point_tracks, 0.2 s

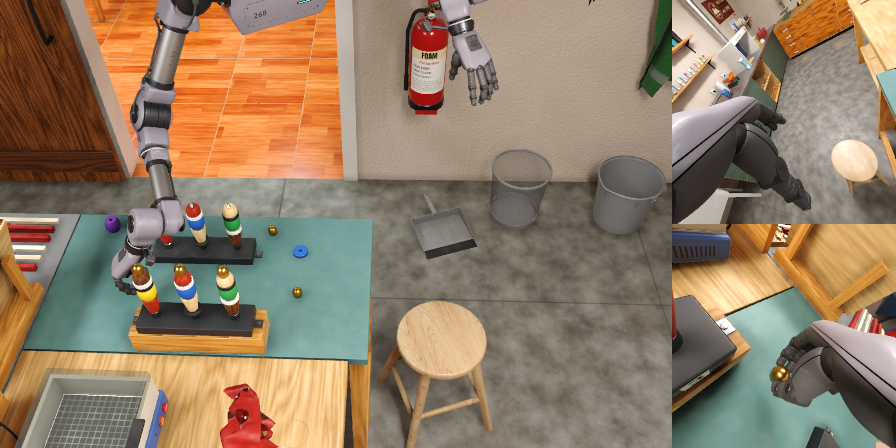R -518 166 1793, 23 63 74, -95 32 2, 21, tips 15 30 124, 22 67 125, 5 66 125, -11 40 61, -27 37 55. L 328 -346 1727, 4 68 73, -44 -65 62, 96, tips 15 12 123, 26 -105 124, 5 -106 125, -16 -106 122, -40 -102 103. Base. Camera 1482, -5 -68 -73
0: (117.7, 259.1, 1.703)
1: (146.2, 283.3, 1.792)
2: (131.7, 288.3, 1.793)
3: (0.015, 0.030, 0.124)
4: (0.022, 0.067, 0.125)
5: (0.005, 0.066, 0.125)
6: (-0.011, 0.040, 0.061)
7: (-0.027, 0.037, 0.055)
10: (468.4, 46.0, 1.639)
11: (451.3, 75.3, 1.763)
12: (476.7, 99.1, 1.691)
13: (0.015, 0.012, 0.123)
14: (0.026, -0.105, 0.124)
15: (0.005, -0.106, 0.125)
16: (-0.016, -0.106, 0.122)
17: (-0.040, -0.102, 0.103)
base: (0.000, 0.000, 0.000)

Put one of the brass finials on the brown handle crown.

0: (111.0, 256.3, 1.666)
1: (137.4, 278.8, 1.762)
2: (128.4, 284.1, 1.758)
3: (0.016, 0.043, 0.120)
4: (0.022, 0.060, 0.123)
5: (0.005, 0.059, 0.123)
6: (-0.011, 0.041, 0.058)
7: (-0.027, 0.038, 0.053)
10: (468.3, 46.0, 1.639)
11: (451.2, 75.4, 1.763)
12: (476.7, 99.1, 1.691)
